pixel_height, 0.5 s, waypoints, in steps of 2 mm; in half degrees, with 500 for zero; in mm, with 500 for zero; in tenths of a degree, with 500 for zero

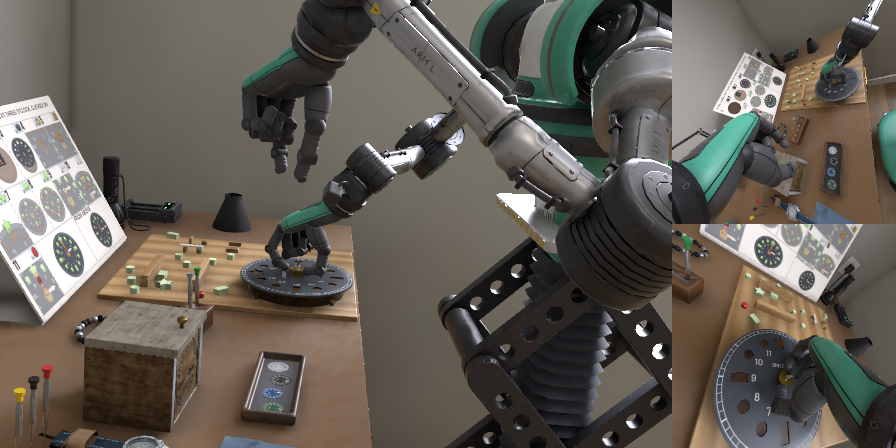R -29 392 1129, 0 100 0, -92 0 40, 16, tips 17 26 107, 17 67 109, 7 45 62, -10 42 56, -22 42 51. L -36 144 779, 0 100 0, 59 0 -81, 13, tips 15 -27 125, 15 -67 126, 7 -44 74, -10 -40 66, -22 -39 60. Base. Camera 1206, 2 26 97, 100 -10 0

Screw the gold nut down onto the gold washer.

R295274407500373500501t500499500i499503499m500498511r500499508l501498507 L290164531500500500499t500501500i500500500m500500500r500501500l501500500 B500500500
